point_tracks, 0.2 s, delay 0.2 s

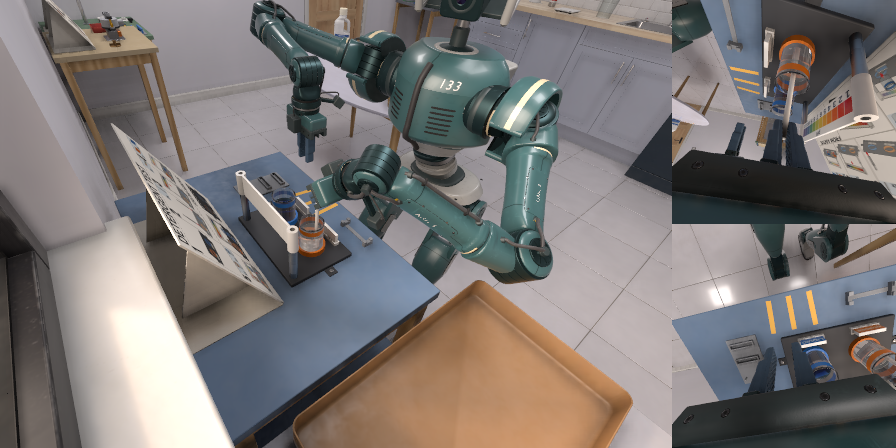R -79 -182 872, -7 74 67, 60 57 -56, 22. L -38 -58 691, -48 12 87, -79 37 -49, 7. Base. Camera 599, 7 -74 -67
0: (305.2, 109.6, 0.792)
1: (300.6, 150.1, 0.884)
2: (309.4, 157.4, 0.860)
10: (346.3, 181.9, 0.587)
11: (311.7, 197.1, 0.684)
12: (322.2, 192.9, 0.697)
base: (0.000, 0.000, 0.000)

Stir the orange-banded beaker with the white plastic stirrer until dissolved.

0: (305.1, 109.7, 0.792)
1: (300.4, 150.2, 0.885)
2: (309.3, 157.4, 0.861)
10: (334.4, 173.9, 0.603)
11: (303.7, 189.5, 0.702)
12: (311.5, 186.5, 0.712)
